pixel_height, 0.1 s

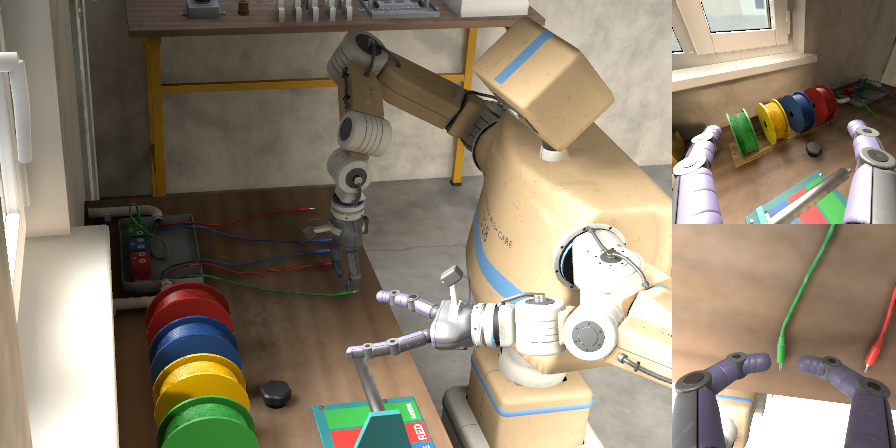R 58 1062 1674, 0 100 0, -33 0 94, 23, tips 0 -20 130, 0 20 131. L 85 842 1222, -93 22 29, 30 1 95, 126, tips 0 75 146, 0 -74 147. Base. Camera 1090, 2 49 87, 100 -4 0

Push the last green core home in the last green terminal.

R343284023500500500498t500502499i500497498 L371322248500500500500 B500500500
